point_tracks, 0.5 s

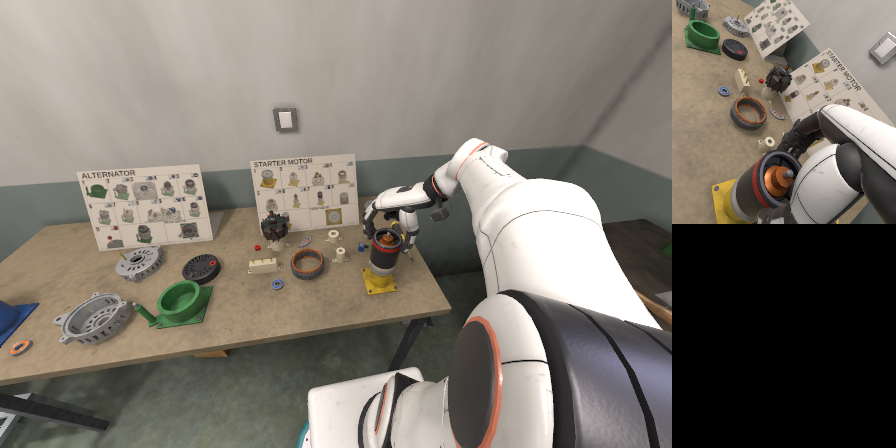R 147 43 643, 0 76 65, -80 -40 46, 81, tips 22 13 177, 34 116 178, 9 115 178, -14 61 79, -31 59 73. Base. Camera 655, 0 -75 -66
0: (393.2, 204.0, 0.565)
1: (402.5, 245.8, 0.620)
2: (370.8, 230.7, 0.666)
3: (0.022, 0.013, 0.177)
4: (0.034, 0.116, 0.178)
5: (0.009, 0.115, 0.178)
6: (-0.014, 0.061, 0.079)
7: (-0.031, 0.059, 0.073)
base: (0.000, 0.000, 0.000)

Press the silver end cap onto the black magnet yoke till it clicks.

0: (395.8, 192.1, 0.542)
1: (407.7, 237.7, 0.594)
2: (369.9, 220.7, 0.647)
3: (0.022, 0.007, 0.177)
4: (0.034, 0.124, 0.178)
5: (0.009, 0.125, 0.178)
6: (-0.014, 0.057, 0.088)
7: (-0.030, 0.056, 0.080)
